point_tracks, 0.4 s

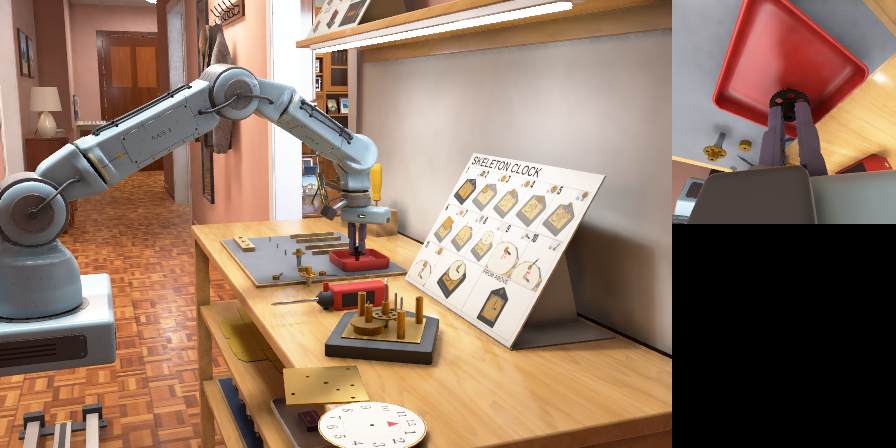R 42 46 1522, 0 98 19, 89 8 -44, 10. Base. Camera 387, 0 -98 -19
0: (354.3, 189.9, 1.500)
1: (347.9, 243.2, 1.529)
2: (360.3, 244.5, 1.516)
base: (0.000, 0.000, 0.000)

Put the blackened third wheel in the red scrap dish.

0: (354.2, 191.3, 1.500)
1: (350.0, 244.7, 1.527)
2: (358.2, 245.6, 1.518)
